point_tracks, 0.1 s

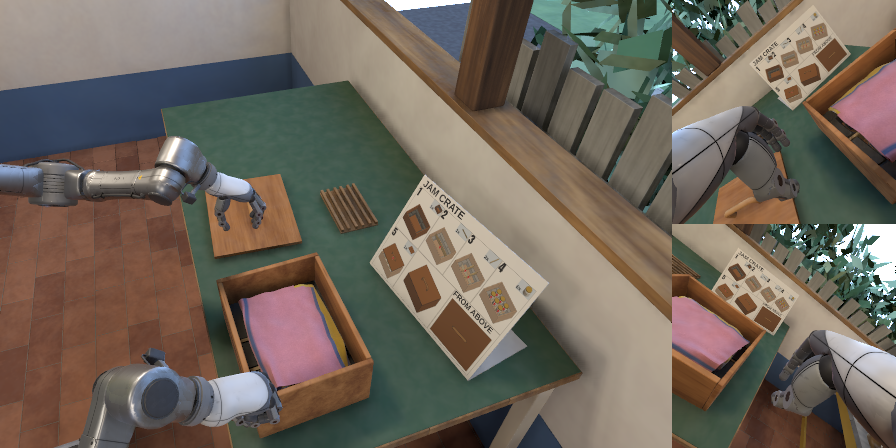R -130 315 821, 11 69 72, 92 -34 19, 9, tips 16 32 135, 16 69 136, 7 47 80, -11 43 71. L -232 0 1207, -3 73 68, -95 19 -24, 52, tips 13 -17 134, 25 -84 136, 6 -85 136, -11 -84 131. Base. Camera 1046, 2 -73 -68
0: (238.3, 380.0, 0.735)
1: (248.0, 417.3, 0.818)
2: (264.9, 409.8, 0.824)
3: (0.016, 0.032, 0.135)
4: (0.016, 0.069, 0.136)
5: (0.007, 0.047, 0.080)
6: (-0.011, 0.043, 0.071)
10: (234.3, 184.1, 1.125)
11: (224.9, 225.7, 1.198)
12: (254.4, 220.1, 1.216)
13: (0.013, -0.017, 0.134)
14: (0.025, -0.084, 0.136)
15: (0.006, -0.085, 0.136)
16: (-0.011, -0.084, 0.131)
base: (0.000, 0.000, 0.000)

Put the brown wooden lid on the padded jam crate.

0: (238.3, 380.1, 0.735)
1: (248.1, 417.3, 0.818)
2: (264.9, 409.9, 0.823)
3: (0.016, 0.033, 0.134)
4: (0.016, 0.069, 0.135)
6: (-0.011, 0.044, 0.071)
10: (234.9, 175.0, 1.166)
11: (226.7, 215.6, 1.239)
12: (254.1, 210.5, 1.255)
14: (0.025, -0.083, 0.136)
15: (0.006, -0.083, 0.135)
